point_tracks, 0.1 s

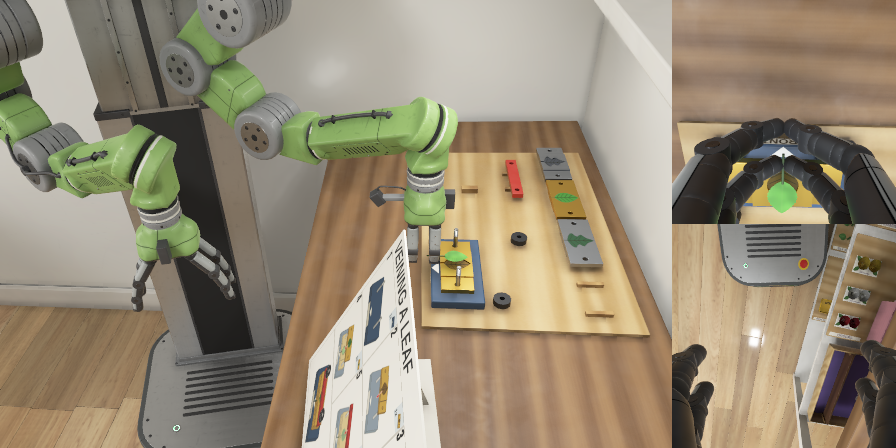R -248 109 978, 7 79 61, 99 -13 6, 126, tips 18 -74 147, 18 74 147, -18 74 147, -18 -74 147. L 155 53 1061, 6 79 61, 11 -61 78, 0, tips 18 6 146, 18 -7 146, -18 -8 146, -18 7 147. Base. Camera 755, -7 -79 -61
0: (166.0, 232.4, 0.906)
1: (138.4, 295.6, 0.974)
2: (228.0, 283.8, 0.983)
3: (0.018, -0.074, 0.147)
4: (0.018, 0.074, 0.147)
5: (-0.018, 0.074, 0.147)
6: (-0.018, -0.074, 0.147)
10: (423.8, 197.3, 0.988)
11: (422.0, 249.0, 1.068)
12: (422.0, 256.3, 1.053)
13: (0.018, 0.006, 0.146)
14: (0.018, -0.007, 0.146)
15: (-0.018, -0.008, 0.146)
16: (-0.018, 0.007, 0.147)
base: (0.000, 0.000, 0.000)

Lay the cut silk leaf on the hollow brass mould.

0: (166.1, 232.4, 0.906)
1: (138.6, 295.6, 0.974)
2: (228.1, 283.8, 0.983)
10: (423.5, 204.3, 0.997)
11: (421.9, 255.1, 1.077)
12: (421.9, 262.4, 1.062)
13: (0.018, 0.003, 0.145)
14: (0.018, -0.003, 0.144)
15: (-0.018, -0.003, 0.145)
16: (-0.018, 0.003, 0.145)
